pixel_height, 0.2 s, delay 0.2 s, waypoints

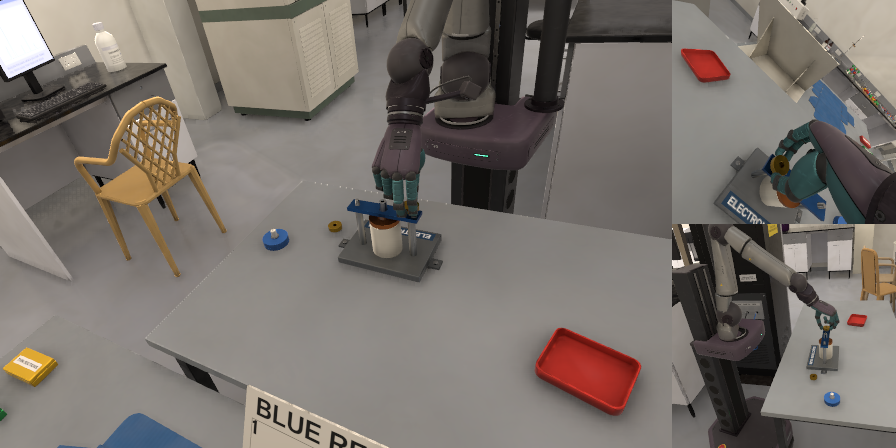R 63 446 628, 0 100 1, -34 1 -94, 23, tips 15 26 124, 24 63 125, 7 64 125, -10 40 63, -21 39 57. Base. Camera 578, -9 60 80, 99 15 0

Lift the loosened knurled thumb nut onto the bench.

R409203133500469500485t501512497i499493498m500492498r500500498l500500498 B500500500
